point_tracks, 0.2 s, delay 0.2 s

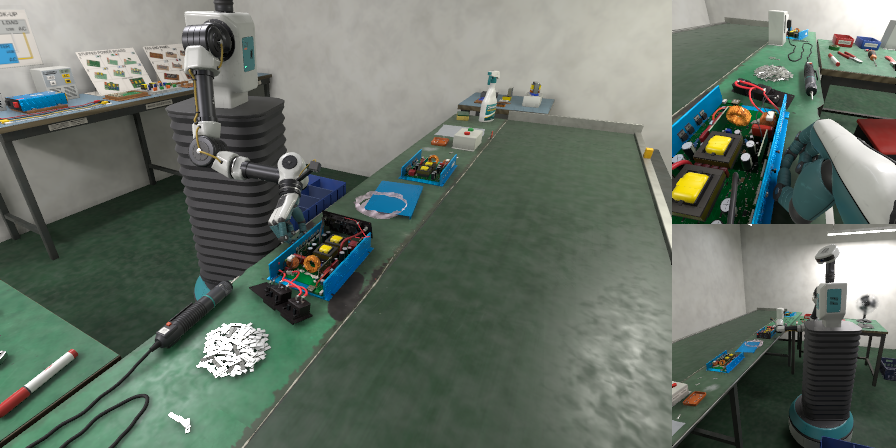R -97 53 1024, 40 91 8, -61 33 -72, 0, tips 18 40 105, 19 52 107, 7 44 68, -10 41 61, -21 40 54. Base. Camera 556, 0 -88 -48
0: (279.3, 201.4, 1.014)
1: (300.7, 241.9, 1.031)
2: (295.5, 244.8, 1.017)
3: (0.018, 0.040, 0.105)
4: (0.019, 0.052, 0.107)
5: (0.007, 0.044, 0.068)
6: (-0.010, 0.041, 0.061)
7: (-0.021, 0.040, 0.054)
base: (0.000, 0.000, 0.000)

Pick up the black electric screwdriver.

0: (272.0, 187.7, 1.005)
1: (300.4, 225.4, 1.041)
2: (281.3, 235.1, 0.990)
3: (0.016, -0.003, 0.125)
4: (0.014, 0.099, 0.125)
5: (0.006, 0.044, 0.072)
6: (-0.010, 0.039, 0.064)
7: (-0.020, 0.038, 0.058)
